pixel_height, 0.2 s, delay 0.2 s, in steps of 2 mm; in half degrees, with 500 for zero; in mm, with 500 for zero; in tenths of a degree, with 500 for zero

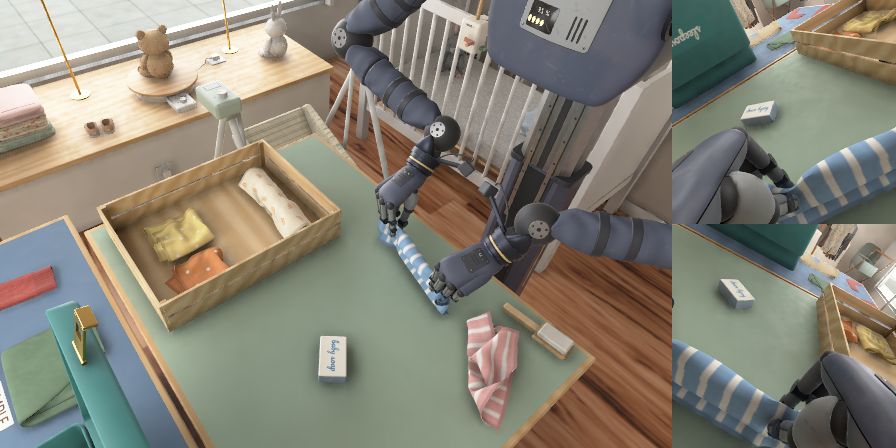R 153 733 686, 1 98 -19, -87 -8 -48, 0, tips 15 38 125, 16 54 126, 7 45 63, -10 42 56, -22 42 51. L 223 735 541, -18 97 18, 88 8 46, 0, tips 14 -40 125, 16 -55 126, 7 -45 63, -10 -43 56, -22 -42 51. Base. Camera 1604, 2 72 69, 100 -3 0

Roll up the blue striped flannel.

R399231428509500483500t502518494i503482493m500500500r500500500l500500500 L441286428509500483500t502481493i503517493m500500501r500500500l500500500 B500500500
